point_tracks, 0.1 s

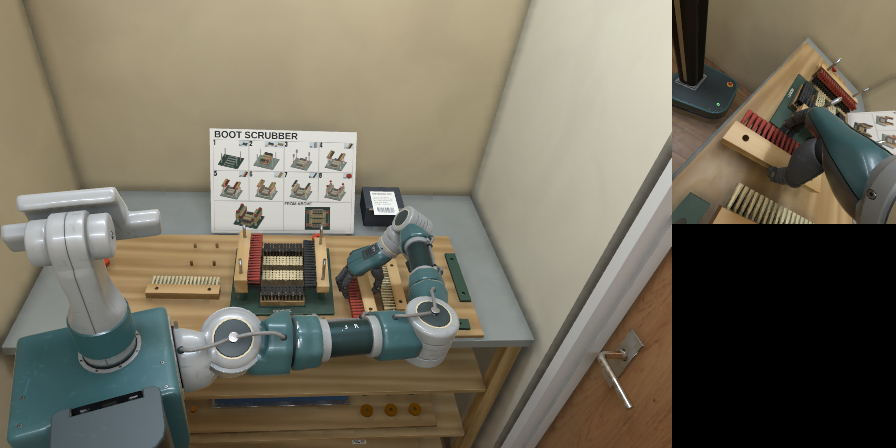R 60 166 1252, -7 76 64, -99 3 -15, 54, tips 15 12 124, 24 81 125, 6 81 125, -10 42 57, -22 41 52. Base. Camera 996, 7 -76 -64
0: (364.4, 255.0, 1.175)
1: (373.7, 289.0, 1.257)
2: (344.4, 290.6, 1.246)
3: (0.015, 0.012, 0.124)
4: (0.024, 0.081, 0.125)
5: (0.006, 0.081, 0.125)
6: (-0.010, 0.042, 0.057)
7: (-0.022, 0.041, 0.052)
base: (0.000, 0.000, 0.000)

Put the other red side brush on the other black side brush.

0: (364.6, 253.7, 1.172)
1: (370.9, 288.0, 1.254)
2: (347.5, 289.3, 1.245)
3: (0.017, 0.043, 0.118)
4: (0.023, 0.065, 0.123)
5: (0.006, 0.065, 0.121)
6: (-0.010, 0.043, 0.057)
7: (-0.021, 0.041, 0.052)
